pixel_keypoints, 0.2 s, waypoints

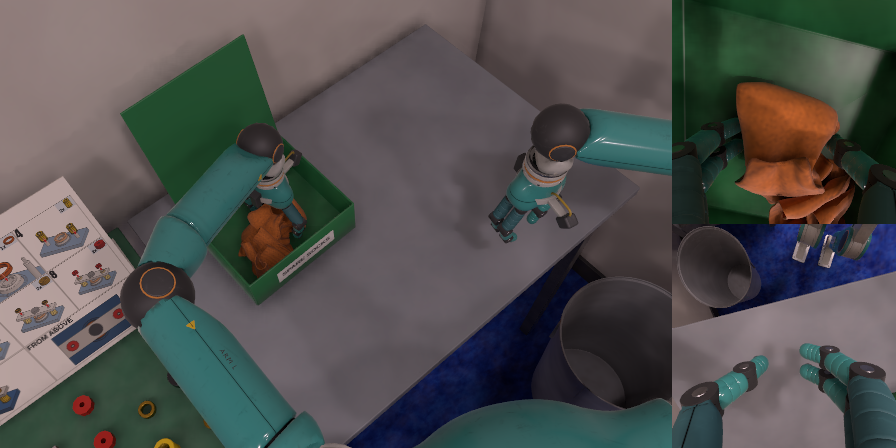R 297 -2 1006, 4 50 87, -88 43 -20, 30, tips 0 -24 146, 12 23 147, -12 23 147. L -111 -12 1188, 4 47 88, 78 54 -32, 80, tips 0 49 146, 12 -48 147, -12 -48 147. Base. Camera 1042, -6 -49 -87

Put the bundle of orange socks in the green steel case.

R700435500694488499671506500t500500500i500501500m500500500 L433440500460510500423470499t500499500i500505500m500505500
